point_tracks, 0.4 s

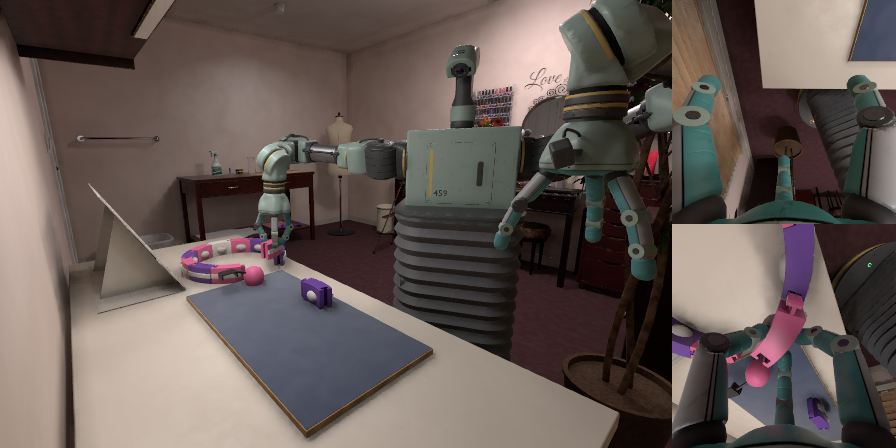R -182 54 981, -4 97 24, 94 11 -32, 29, tips 0 -28 147, 16 11 144, -17 11 144. L 300 26 416, 2 97 22, -94 -6 35, 142, tips 0 82 147, 71 -41 147, -71 -41 147. Base. Camera 356, -2 -97 -22
0: (273.3, 201.4, 0.952)
1: (266.5, 240.1, 0.989)
2: (280.9, 242.3, 0.973)
3: (0.000, -0.028, 0.147)
4: (0.016, 0.011, 0.144)
5: (-0.017, 0.011, 0.144)
10: (587.6, 145.9, 0.389)
11: (501.9, 238.8, 0.444)
12: (655.3, 249.2, 0.388)
13: (0.000, 0.082, 0.147)
14: (0.071, -0.041, 0.147)
15: (-0.071, -0.041, 0.147)
base: (0.000, 0.000, 0.000)

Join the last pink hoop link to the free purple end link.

0: (273.6, 208.8, 0.957)
1: (269.1, 247.4, 0.992)
2: (278.9, 248.9, 0.981)
3: (0.000, -0.009, 0.139)
4: (0.016, -0.001, 0.141)
5: (-0.016, -0.002, 0.141)
10: (587.7, 146.0, 0.389)
11: (501.8, 238.8, 0.444)
12: (655.2, 249.4, 0.388)
